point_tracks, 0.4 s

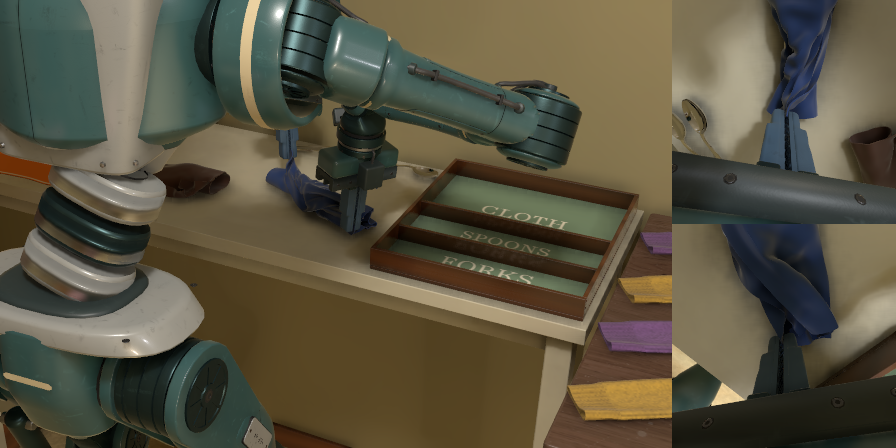R 22 -4 1507, -10 85 51, 84 -20 50, 2. L -78 -120 1657, 4 93 38, -90 19 -39, 2. Base. Camera 719, 1 -89 -46
0: (358.4, 148.0, 1.445)
1: (343.3, 221.6, 1.501)
2: (355.9, 218.6, 1.512)
10: (282.8, 77.1, 1.612)
11: (280.6, 150.3, 1.653)
12: (293.2, 148.1, 1.661)
base: (0.000, 0.000, 0.000)

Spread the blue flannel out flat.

0: (359.2, 147.8, 1.446)
1: (343.5, 221.8, 1.501)
2: (356.2, 218.6, 1.513)
10: (302.4, 81.3, 1.626)
11: (294.3, 153.4, 1.666)
12: (308.2, 152.9, 1.671)
